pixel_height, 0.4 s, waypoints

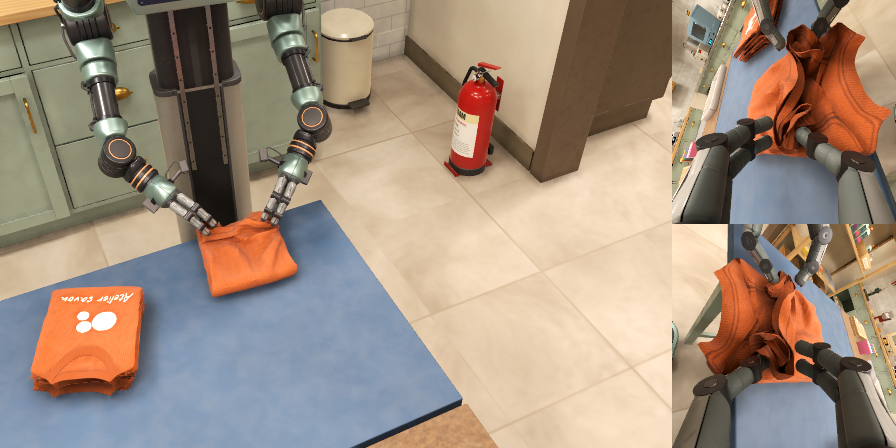R -266 1110 1174, 78 52 -35, 22 -74 -63, 24, tips 0 -21 145, 12 20 147, -12 20 146. L -135 1111 1203, -41 52 -75, -21 74 63, 24, tips 0 21 145, 12 -20 146, -12 -20 146. Base. Camera 1162, 0 68 73, 100 -1 0

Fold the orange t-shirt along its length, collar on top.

R199207047508500503501t500500500i500501500m500500500 L259194047508500503501t500500500i500500500m500500500 B500500500
